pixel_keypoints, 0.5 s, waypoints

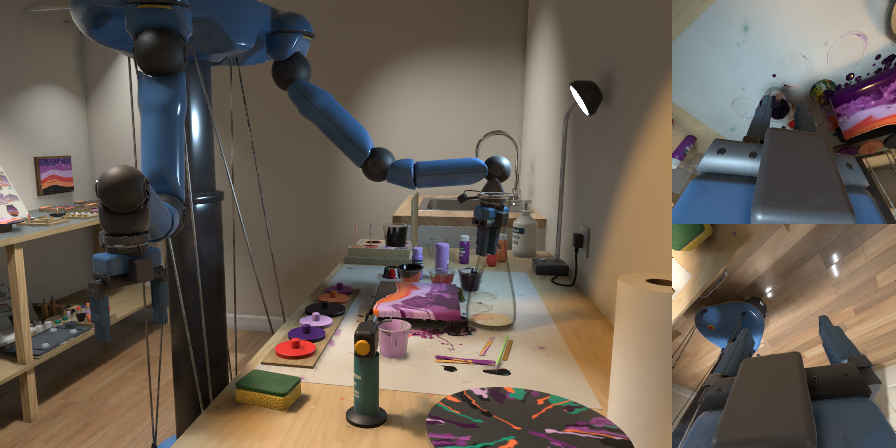R -332 164 876, 1 99 15, -60 13 -79, 94. L 412 73 1469, -7 98 19, -78 7 -63, 34. Base. Camera 426, -1 -99 -15

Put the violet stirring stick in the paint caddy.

R294539502329633502267661502 L655475502643541502655538502 B500501501
